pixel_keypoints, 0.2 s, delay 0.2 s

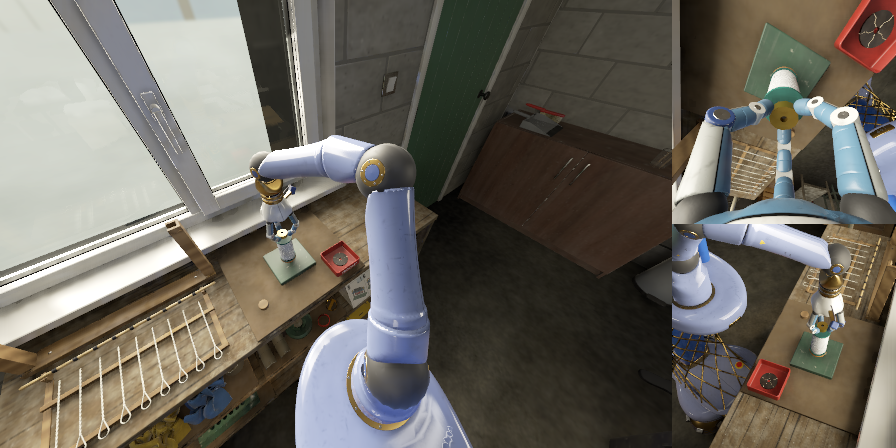R -178 29 741, 0 68 73, 57 60 -56, 28, tips 0 -22 146, 19 10 146, -19 12 146. Base. Camera 743, 0 -68 -73

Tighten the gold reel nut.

R439472499448506495443517503t500513495i484492493m515490492
